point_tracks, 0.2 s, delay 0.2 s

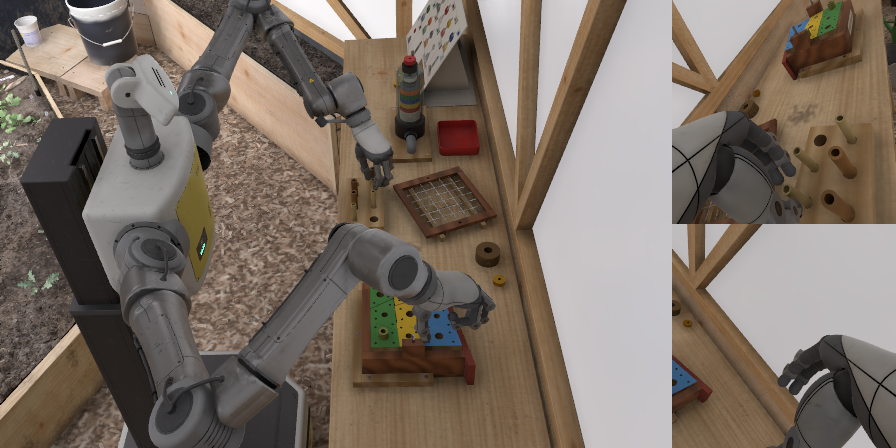R 179 162 1160, 7 72 69, 95 -27 19, 66, tips 12 10 134, 25 92 135, 7 92 135, -11 43 71. L 93 -112 1836, 7 72 68, -63 -50 60, 24, tips 15 -31 134, 25 -71 135, 7 -71 135, -11 -43 71. Base. Camera 1268, -7 -72 -69
0: (450.7, 273.7, 1.078)
1: (422.8, 332.5, 1.152)
2: (472.0, 316.7, 1.168)
3: (0.012, 0.010, 0.134)
4: (0.025, 0.092, 0.135)
5: (0.007, 0.092, 0.135)
6: (-0.011, 0.043, 0.071)
10: (370.2, 140.3, 1.754)
11: (366.4, 174.5, 1.850)
12: (377.9, 182.6, 1.823)
13: (0.015, -0.031, 0.134)
14: (0.025, -0.071, 0.135)
15: (0.007, -0.071, 0.135)
16: (-0.011, -0.043, 0.071)
base: (0.000, 0.000, 0.000)

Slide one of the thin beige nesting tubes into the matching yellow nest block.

0: (450.8, 273.8, 1.078)
1: (422.9, 332.7, 1.152)
2: (472.3, 316.9, 1.168)
6: (-0.011, 0.044, 0.071)
10: (370.3, 140.2, 1.754)
11: (367.7, 175.3, 1.847)
12: (376.8, 181.6, 1.826)
13: (0.016, -0.034, 0.134)
14: (0.025, -0.066, 0.135)
15: (0.007, -0.066, 0.135)
16: (-0.011, -0.044, 0.071)
